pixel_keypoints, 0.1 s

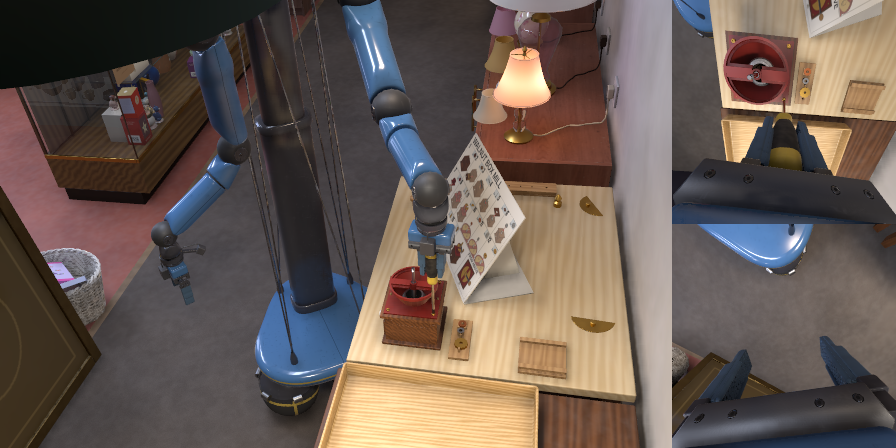R -471 205 2077, 10 78 61, 53 48 -70, 94. L 221 104 1549, 10 79 61, 94 13 -33, 30. Base. Camera 2111, -10 -78 -61

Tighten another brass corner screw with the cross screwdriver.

R338554500 L594505500598564506590566494 B500500500
